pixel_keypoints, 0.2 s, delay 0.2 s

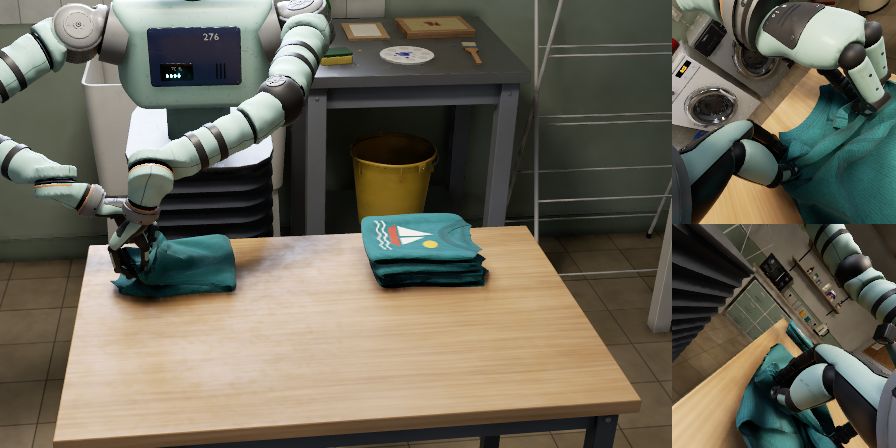R -368 32 1886, 32 83 47, 94 -33 -5, 0, tips 14 35 103, 18 48 105, 4 48 105. L -356 84 1788, 32 82 47, 94 -34 -5, 0, tips 14 -35 103, 17 -48 105, 3 -47 104. Base. Camera 941, 2 -89 -46

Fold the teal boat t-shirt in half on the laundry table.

R283445500303527500315520500t501512495i499490497m500496498 L279485500310564500302569500t501489496i500511496m500502499 B500500500
